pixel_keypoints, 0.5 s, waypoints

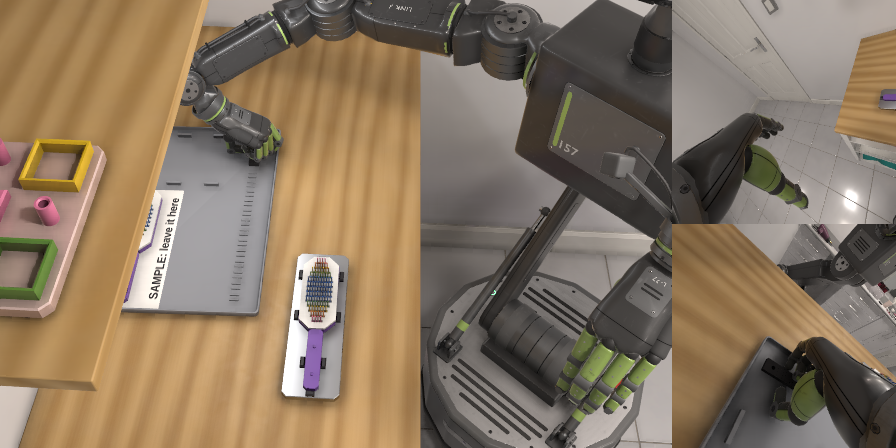R -160 -136 1487, 1 62 79, 100 4 -4, 17, tips 17 24 106, 17 68 107, 6 44 74, -10 40 66, -21 39 59. L 286 139 819, 1 61 79, 70 -57 43, 96, tips 15 12 123, 21 -106 124, 4 -106 125, -13 -107 122, -28 -104 102. Base. Camera 1087, -1 -61 -79

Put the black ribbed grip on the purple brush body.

R412328499411394499426395499t500505500i500495501m500500500r500500500l500500500 L793601500789640500730742500 B500500500
